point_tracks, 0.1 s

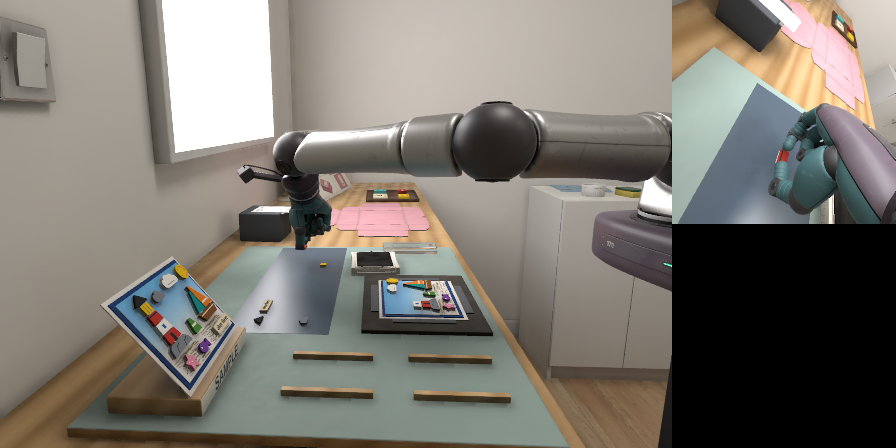R -66 52 968, 1 97 24, 15 -24 96, 6, tips 18 32 106, 18 61 108, 7 44 67, -10 41 61, -21 40 55. Base. Camera 1123, -2 -98 -22
0: (301.6, 191.0, 0.939)
1: (302.0, 249.9, 0.956)
2: (304.7, 246.2, 0.981)
3: (0.018, 0.032, 0.106)
4: (0.018, 0.061, 0.108)
5: (0.007, 0.044, 0.067)
6: (-0.010, 0.041, 0.061)
7: (-0.021, 0.040, 0.055)
base: (0.000, 0.000, 0.000)

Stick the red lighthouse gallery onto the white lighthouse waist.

0: (321.0, 190.2, 0.876)
1: (321.4, 253.0, 0.893)
2: (323.6, 249.4, 0.916)
3: (0.017, 0.033, 0.105)
4: (0.018, 0.059, 0.106)
6: (-0.011, 0.041, 0.060)
7: (-0.021, 0.040, 0.054)
